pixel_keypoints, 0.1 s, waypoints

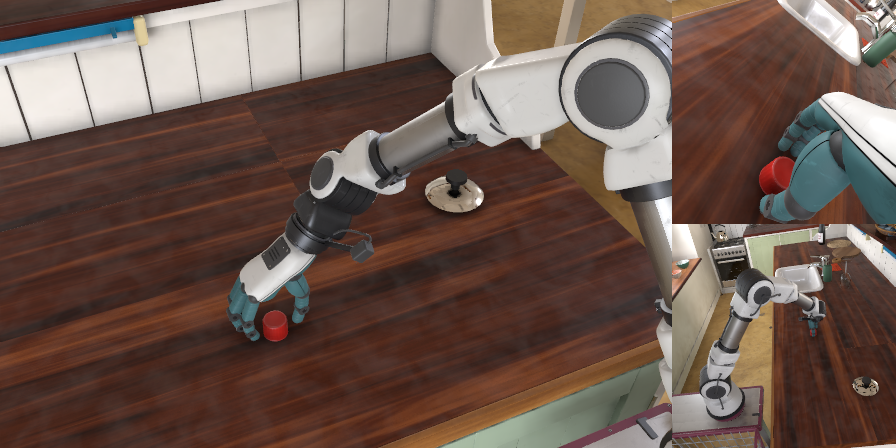R -86 139 1038, 0 74 67, -91 28 -30, 53, tips 15 15 125, 21 81 125, 4 84 125, -12 81 122. Camera 828, 0 -74 -67

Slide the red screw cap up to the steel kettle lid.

R434558503462636501417658503t499500500i500498500m500496500r500499500
